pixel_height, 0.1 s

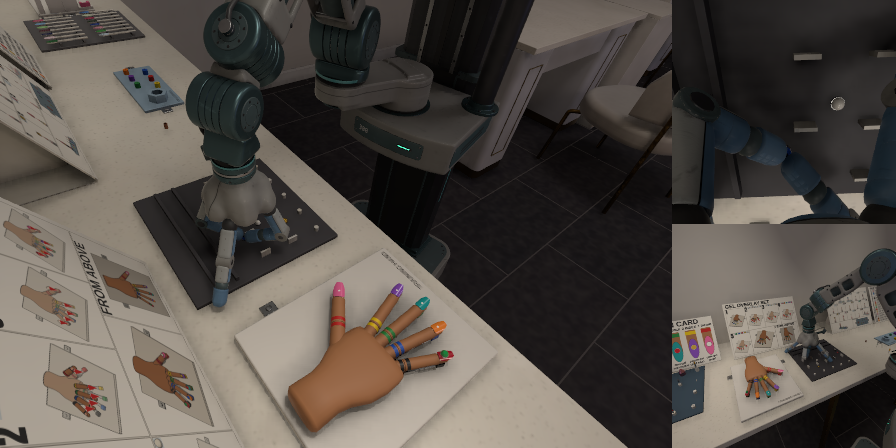R -114 499 439, 0 100 3, 99 0 -14, 2, tips 0 -11 127, 120 0 142, 0 10 128, -120 0 142. Base. Camera 510, 6 70 71, 100 -9 0

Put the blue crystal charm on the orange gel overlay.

R246228052500500500498t500502498i493500505m500497497r507500505
